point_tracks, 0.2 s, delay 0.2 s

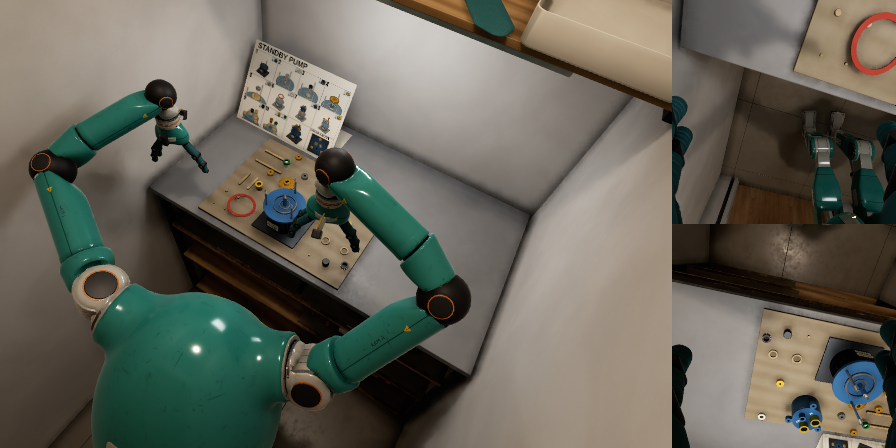R -27 32 937, -11 57 82, -96 -28 7, 126, tips 0 -75 146, 12 74 147, -12 74 147. L -450 -180 1199, -10 57 82, 96 28 -7, 126, tips 0 75 145, 12 -74 147, -12 -74 147. Base. Camera 1145, 11 -57 -82
0: (327.9, 205.0, 0.839)
1: (354.1, 246.0, 0.932)
2: (292.2, 228.1, 0.942)
3: (0.000, -0.075, 0.146)
4: (0.012, 0.074, 0.147)
5: (-0.012, 0.074, 0.147)
10: (170.3, 129.3, 1.101)
11: (203.1, 167.3, 1.194)
12: (155.9, 153.9, 1.204)
13: (0.000, 0.075, 0.145)
14: (0.012, -0.074, 0.147)
15: (-0.012, -0.074, 0.147)
base: (0.000, 0.000, 0.000)

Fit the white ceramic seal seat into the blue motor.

0: (327.8, 205.0, 0.839)
1: (354.1, 246.0, 0.932)
2: (292.2, 228.0, 0.942)
10: (170.4, 129.6, 1.101)
11: (203.2, 167.5, 1.194)
12: (156.0, 154.1, 1.204)
base: (0.000, 0.003, -0.026)
